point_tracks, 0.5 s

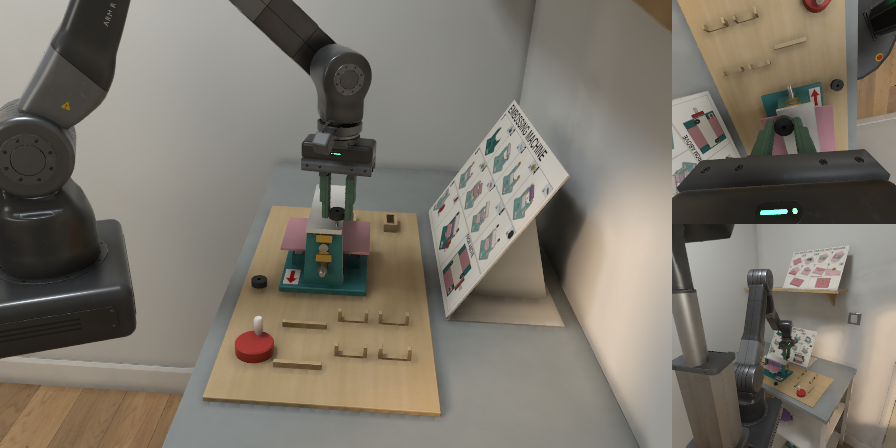R 2 -22 1055, -2 90 44, -98 -11 17, 27. Base. Camera 600, 3 -90 -44
0: (338.4, 139.5, 1.003)
1: (350.4, 211.1, 1.051)
2: (322.5, 208.0, 1.059)
base: (0.000, 0.000, 0.000)

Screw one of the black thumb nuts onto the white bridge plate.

0: (338.3, 143.6, 1.006)
1: (342.3, 213.9, 1.057)
2: (330.4, 212.6, 1.060)
